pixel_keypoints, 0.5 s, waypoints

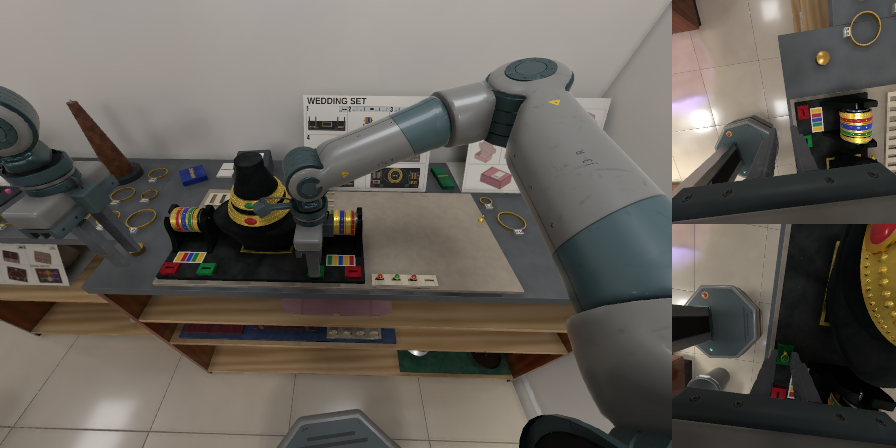R -49 100 590, 0 70 72, 2 -72 70, 24. L -404 58 478, 0 70 72, 2 -72 69, 24. Base. Head -6 46. Camera 549, 0 -69 -72

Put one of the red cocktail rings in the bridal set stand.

R475503479478568482479545483 L244474500 B500500500
